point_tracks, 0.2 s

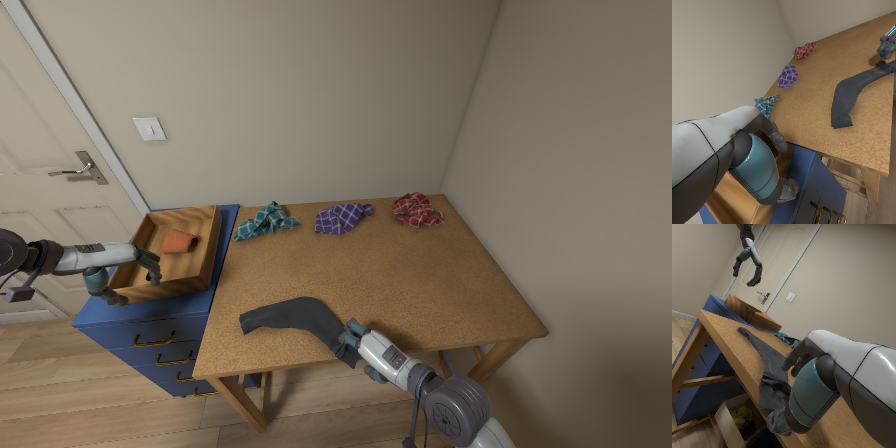R 55 323 631, -33 41 85, -58 -80 16, 74, tips 21 11 153, 30 105 155, 5 105 154. L -477 153 604, 0 75 66, -56 54 -62, 50, tips 22 -23 153, 30 -93 155, 6 -93 155. Base. Head -6 41. Camera 1506, 0 -75 -66
0: (379.8, 354.0, 0.528)
1: (368.0, 368.9, 0.623)
2: (345.9, 335.9, 0.638)
3: (0.021, 0.011, 0.153)
4: (0.030, 0.105, 0.155)
5: (0.005, 0.105, 0.154)
10: (106.2, 253.3, 0.525)
11: (120.1, 297.6, 0.583)
12: (150.8, 277.1, 0.626)
13: (0.022, -0.023, 0.153)
14: (0.030, -0.093, 0.155)
15: (0.006, -0.093, 0.155)
base: (0.000, 0.000, 0.000)
head: (-0.101, 0.720)

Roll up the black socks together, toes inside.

0: (380.6, 356.6, 0.531)
1: (368.0, 370.3, 0.627)
2: (346.3, 337.2, 0.641)
4: (0.030, 0.104, 0.155)
10: (106.2, 253.4, 0.525)
11: (120.0, 297.8, 0.583)
12: (150.8, 277.2, 0.626)
15: (0.006, -0.093, 0.154)
